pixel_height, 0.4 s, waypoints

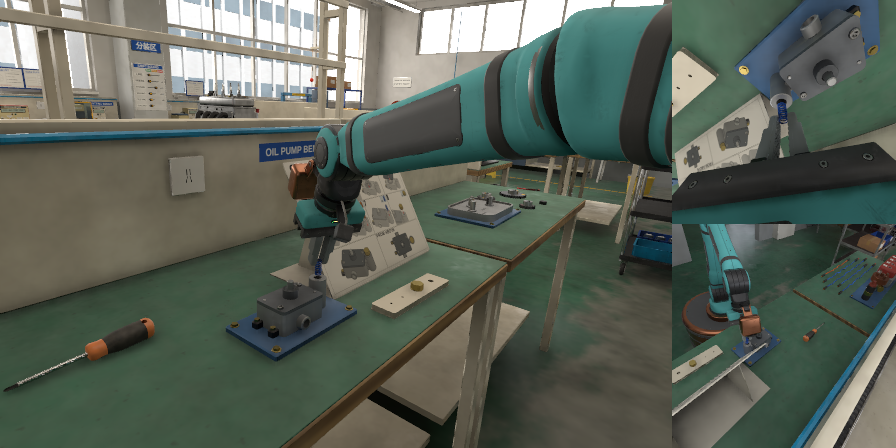R -22 276 714, -18 91 37, -90 0 -44, 12. Camera 390, 1 28 96, 100 -4 0

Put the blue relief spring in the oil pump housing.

R317262102500500500495
